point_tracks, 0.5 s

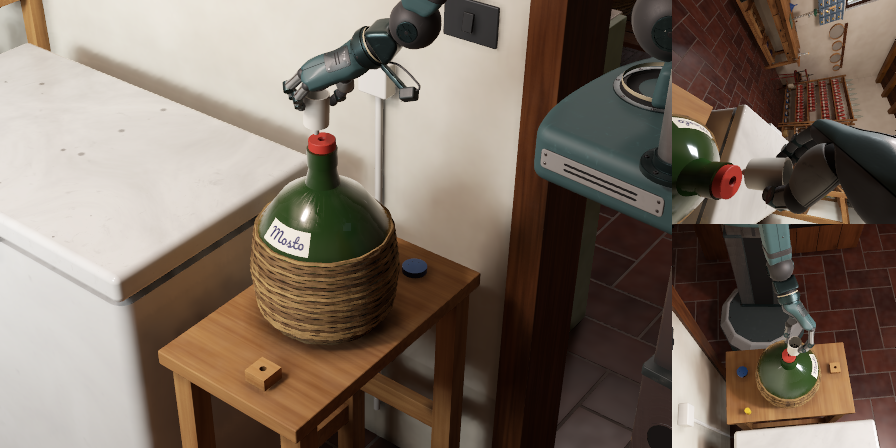R -32 -196 1767, -19 35 92, -97 8 -23, 35, tips 15 19 124, 21 70 126, 4 70 125. Camera 1958, -2 -83 -56
0: (328.8, 63.6, 1.656)
1: (331.9, 98.7, 1.773)
2: (298.0, 100.7, 1.760)
3: (0.015, 0.019, 0.124)
4: (0.021, 0.070, 0.126)
5: (0.004, 0.070, 0.125)

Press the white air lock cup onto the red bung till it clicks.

0: (332.4, 61.4, 1.669)
1: (332.0, 96.2, 1.784)
2: (307.1, 97.5, 1.775)
3: (0.016, 0.033, 0.121)
4: (0.020, 0.059, 0.124)
5: (0.004, 0.066, 0.124)
